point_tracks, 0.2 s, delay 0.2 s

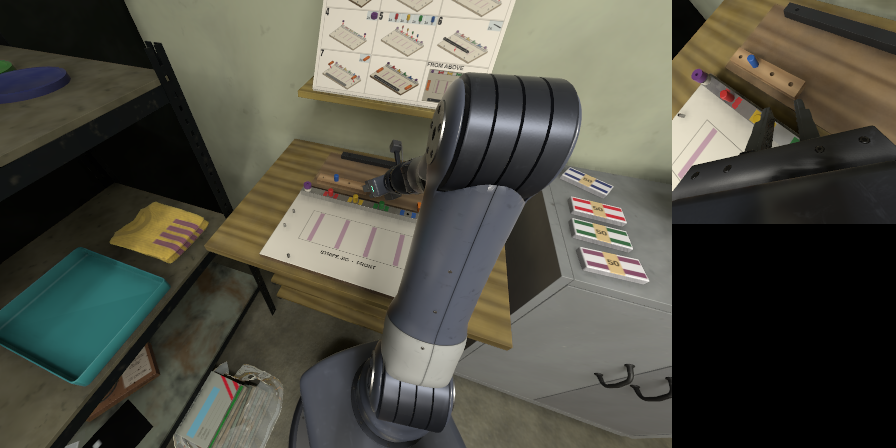R 107 -112 774, -33 -3 94, 88 -36 30, 29. Base. Camera 601, 0 -65 -76
0: (392.9, 180.2, 0.661)
1: (363.9, 187.9, 0.766)
2: (377.8, 182.7, 0.781)
base: (0.000, 0.000, 0.000)

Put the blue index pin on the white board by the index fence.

0: (366.9, 162.8, 0.710)
1: (340.7, 174.5, 0.810)
2: (353.3, 168.9, 0.829)
